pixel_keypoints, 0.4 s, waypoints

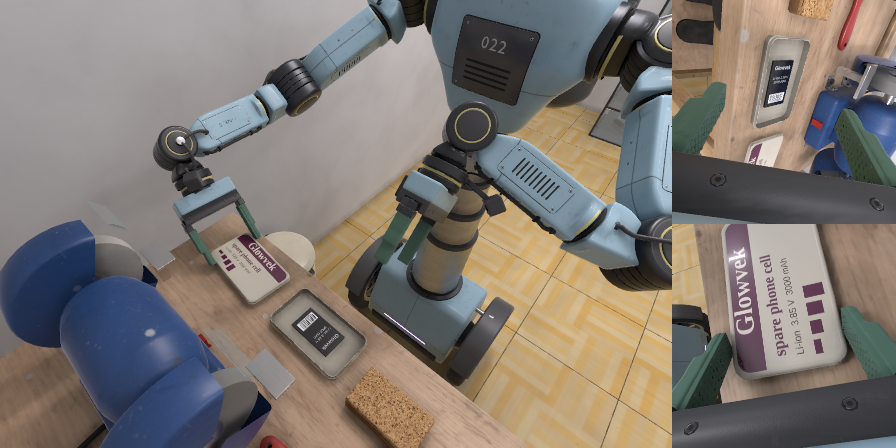R -199 42 710, 48 87 14, -75 49 -45, 88. L 91 47 555, -47 87 16, -48 -10 -87, 89. Camera 1448, 1 -69 -73

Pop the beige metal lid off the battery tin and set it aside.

R366453505419514502375553509 L599440500
